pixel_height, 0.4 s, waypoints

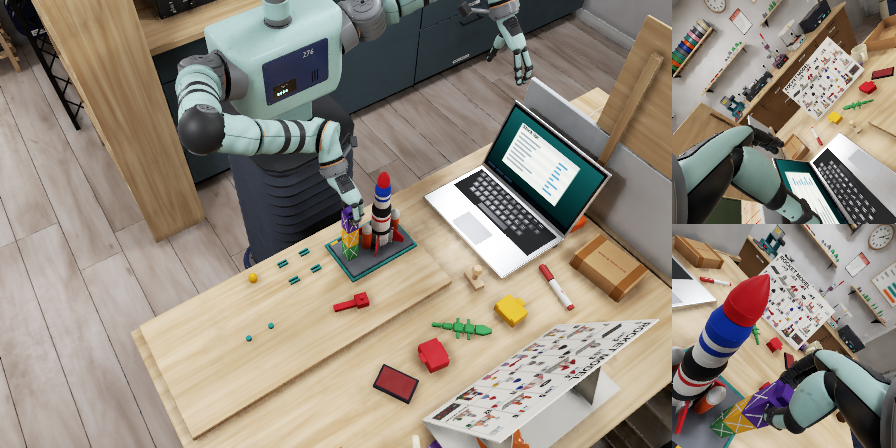R 16 1047 815, 1 100 -3, 51 -3 -86, 25, tips 12 18 104, 17 55 105, 4 56 105. L 367 814 1045, 0 100 0, -56 0 83, 81, tips 13 10 103, 18 -89 104, 3 -90 105. Base. Camera 1254, -2 80 60, 100 2 0

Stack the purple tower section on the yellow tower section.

R350213208500500500504t500498500i500502500m500502500 L504068440500500500500 B500500500
